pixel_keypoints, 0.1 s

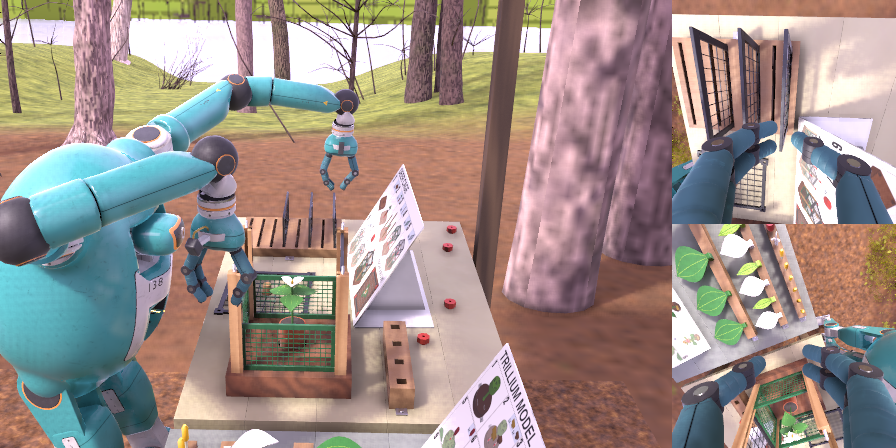R -191 115 1291, -2 92 40, -94 -16 30, 40, tips 0 -29 145, 12 28 146, -12 28 147. L 4 -112 2193, -9 91 40, 100 9 3, 15, tips 0 17 145, 12 -15 147, -12 -15 147. Base. Camera 974, 2 -91 -40

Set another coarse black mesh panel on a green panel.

R381503500399606501369597499t500500500i500499500m500500500 L503387515504448515495446515t500499500i500500500m500500500 B500500500
